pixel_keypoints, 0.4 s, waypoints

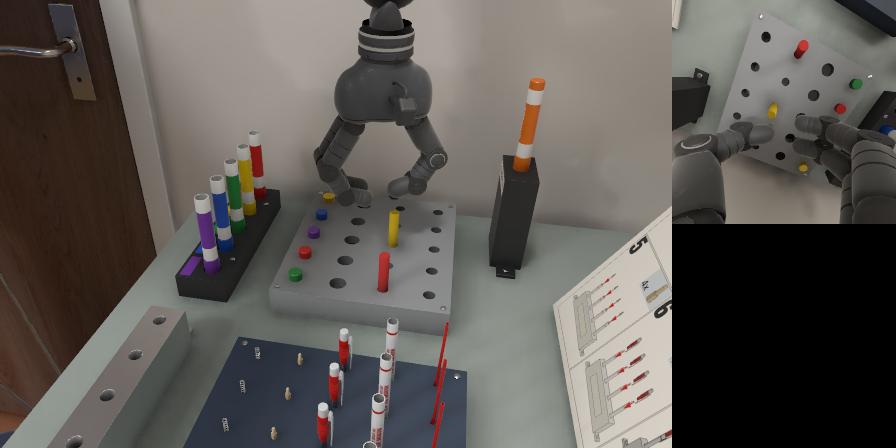R 54 -34 696, 0 84 54, -99 9 -14, 21, tips 0 -23 159, 15 21 160, -15 21 160. Camera 418, -1 -84 -55

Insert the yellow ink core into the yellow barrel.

R559359521569486519538490519t500501500i500500500m500500500
